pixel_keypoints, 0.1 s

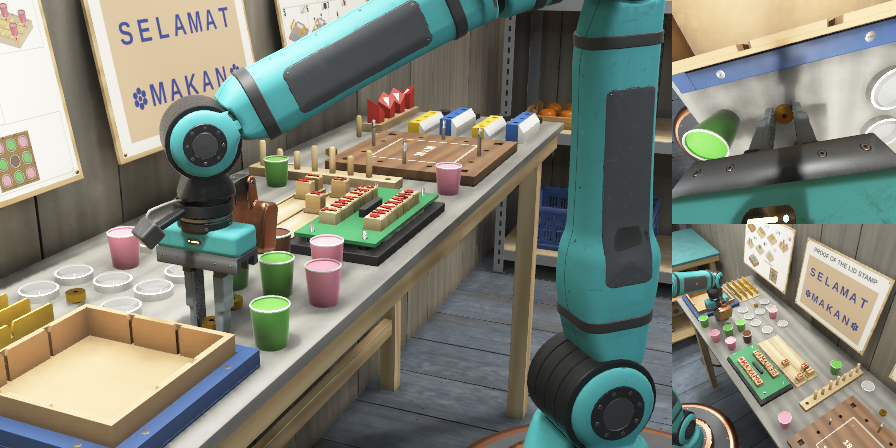R -150 114 1064, 1 95 32, -90 -13 41, 25. Camera 455, -1 -95 -31

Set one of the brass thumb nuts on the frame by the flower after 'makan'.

R369477495387623497362617493
